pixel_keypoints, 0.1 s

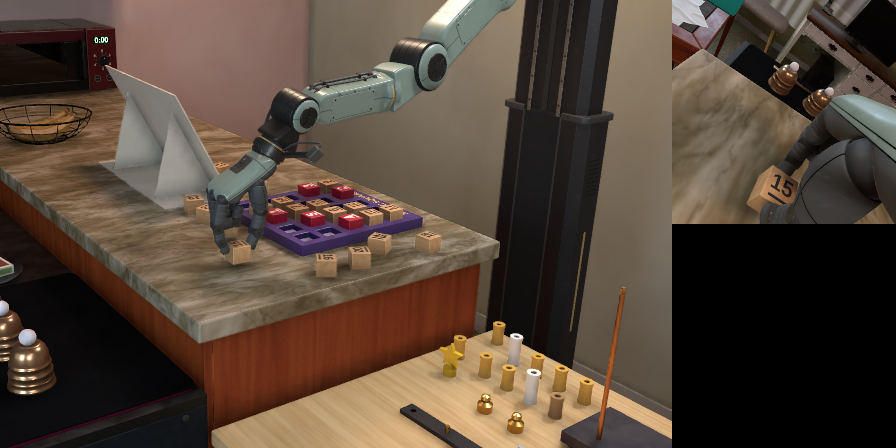R -178 34 1514, -4 94 33, -86 14 -50, 17, tips 20 31 149, 20 82 150, 8 52 84, -13 49 75. Base. Camera 585, 4 -94 -33

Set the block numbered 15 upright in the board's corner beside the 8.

R402419496407513494397515499t501506499i501494499m500500496r500500497 B500500500
